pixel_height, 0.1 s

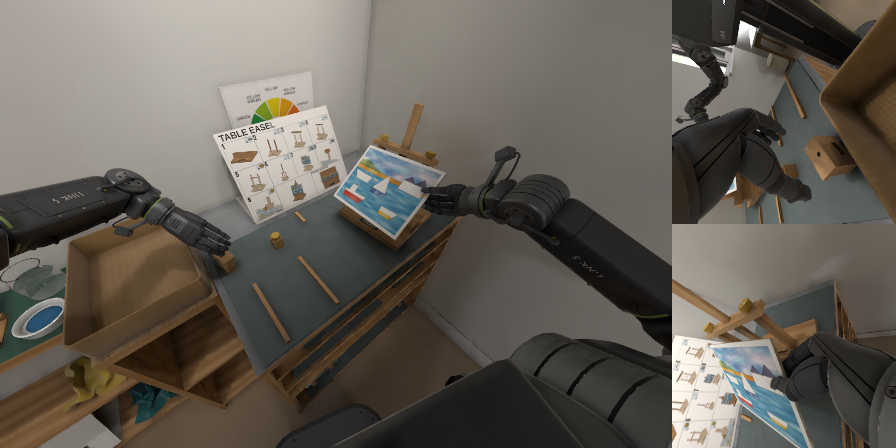R 210 316 421, -83 24 50, 53 61 59, 0, tips 15 34 104, 17 45 105, 3 42 104, -10 37 101, -23 40 92. L -311 435 364, 29 88 37, -79 0 61, 70, tips 13 2 104, 17 -81 106, 3 -81 105, -11 -81 102, -24 -81 89. Base. Head -20 45. Camera 549, 0 71 71, 100 0 0

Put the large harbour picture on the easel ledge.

R430173264520503483500t501537475i499476487m501494497r500498499l500501500 L212242114500500500499t500500501i500500499m500500500r500500500l500500500 B500500500
